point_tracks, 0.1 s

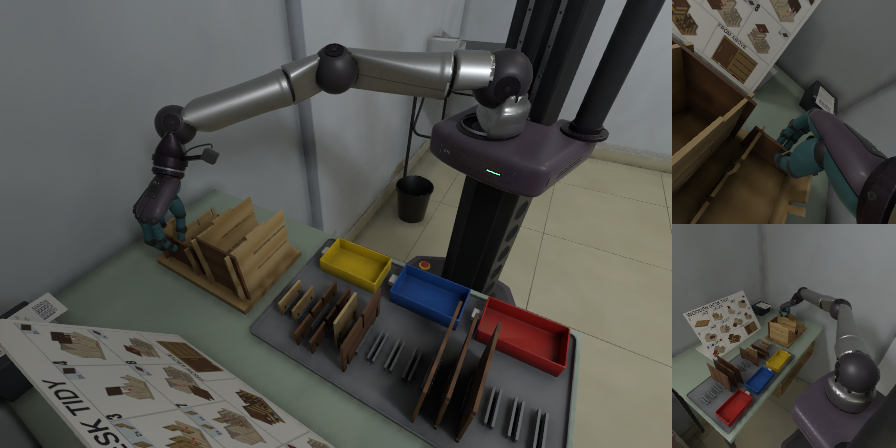R -338 36 697, 7 78 62, -44 58 -69, 12, tips 14 35 124, 21 62 125, 4 61 125, -10 40 66, -21 39 60. Base. Camera 558, -5 -75 -66
0: (151.8, 192.1, 0.622)
1: (181.0, 235.2, 0.707)
2: (169.5, 244.5, 0.686)
3: (0.014, 0.035, 0.124)
4: (0.021, 0.062, 0.125)
5: (0.004, 0.061, 0.125)
6: (-0.010, 0.040, 0.066)
7: (-0.021, 0.039, 0.060)
base: (0.000, 0.000, 0.000)

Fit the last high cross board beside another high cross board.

0: (143.4, 175.9, 0.598)
1: (175.3, 222.3, 0.684)
2: (162.1, 232.2, 0.661)
3: (0.015, 0.032, 0.124)
4: (0.024, 0.062, 0.125)
5: (0.006, 0.061, 0.125)
6: (-0.010, 0.041, 0.066)
